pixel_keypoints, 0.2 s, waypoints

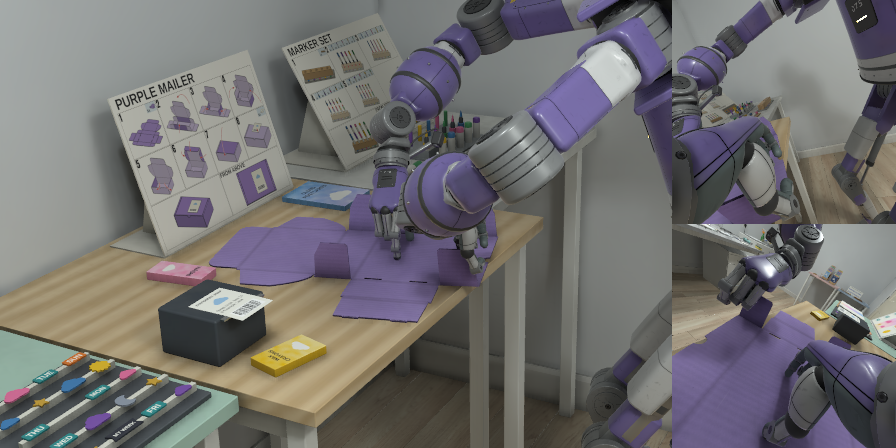R 120 36 2001, 18 93 32, -30 36 -88, 48, tips 16 3 124, 15 90 124, 6 43 74, -10 40 66. L 245 56 1857, 42 76 49, -21 61 -76, 21, tips 17 -22 106, 17 -72 107, 6 -44 74, -10 -40 66. Base. Camera 1548, -5 -93 -36

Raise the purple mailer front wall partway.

R556444503571530500564547506t498512500i499494500m500500500r500500500 L610454501635549501638530499t499500500i500500500m500500500r500500500 B500500500
